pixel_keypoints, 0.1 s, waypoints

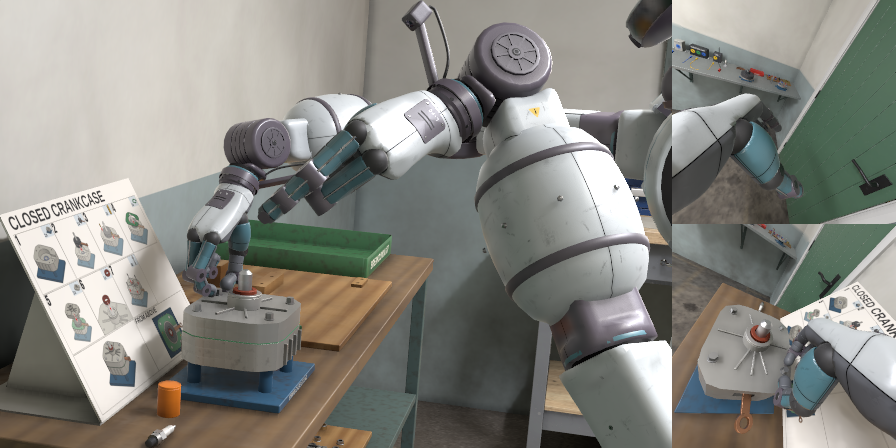R -184 107 1642, -6 98 17, -53 11 -84, 9, tips 24 37 133, 26 80 135, 9 54 93. L -44 -27 1009, -82 52 23, 14 -20 97, 68, tips 21 2 153, 21 -118 155, 9 -54 93. Base. Camera 1380, 7 -98 -17

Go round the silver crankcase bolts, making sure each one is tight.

R384492501387604502374609499t500500500i500500500m499500500 L559352499461444497445467501t500499500i500501501m500500500 B500500500
